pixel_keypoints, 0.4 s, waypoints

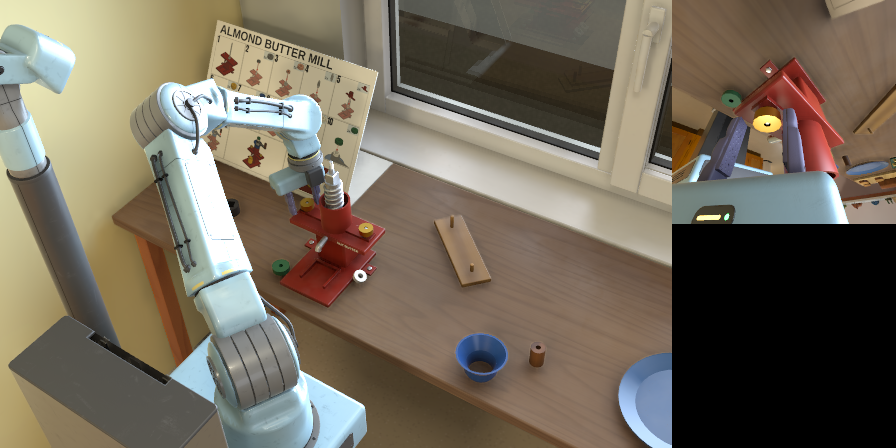R -44 -51 1772, 17 77 62, 87 -40 27, 45. Camera 1295, -7 -73 -68

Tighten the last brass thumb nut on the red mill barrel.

R459391498469473496475441511
